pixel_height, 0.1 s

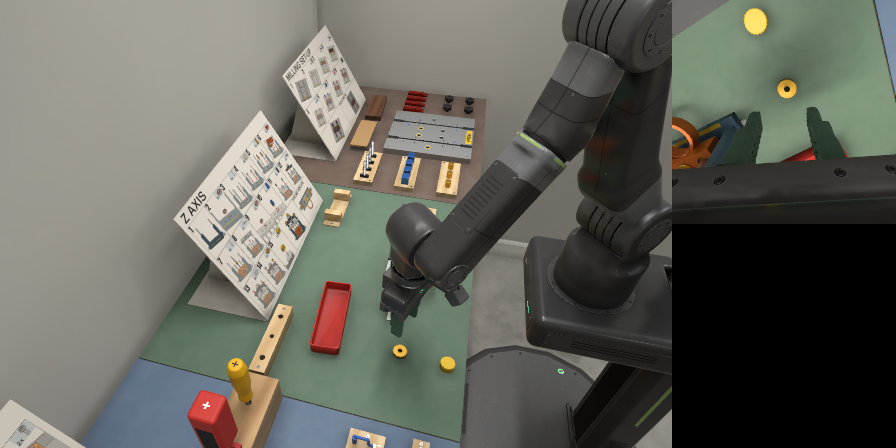R 112 700 503, 0 100 1, -61 1 -79, 44. Base. Camera 811, -1 67 74, 100 2 0

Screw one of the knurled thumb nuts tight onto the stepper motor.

R402334068499466500500 B500500500
